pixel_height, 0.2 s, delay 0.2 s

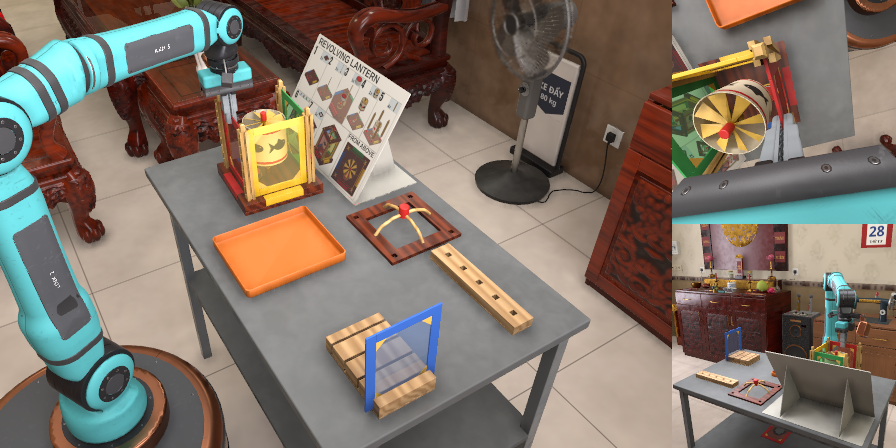R -252 704 1268, 0 100 0, -89 0 -45, 2. Base. Camera 918, -1 63 78, 100 1 0

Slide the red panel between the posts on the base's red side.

R230118208500500500498 B500500500
